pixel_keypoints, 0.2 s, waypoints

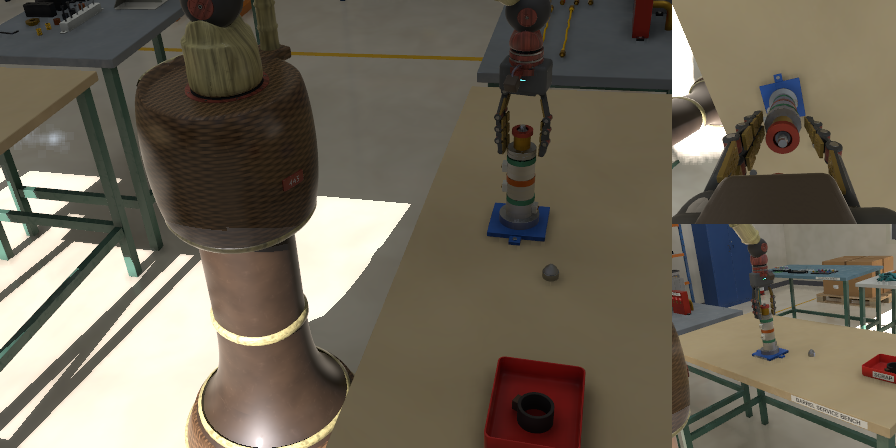R 379 -163 1607, 10 83 55, 88 18 -43, 66. Base. Camera 978, -9 -83 -55

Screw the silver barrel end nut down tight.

R687298500664382489706376511 B500500500
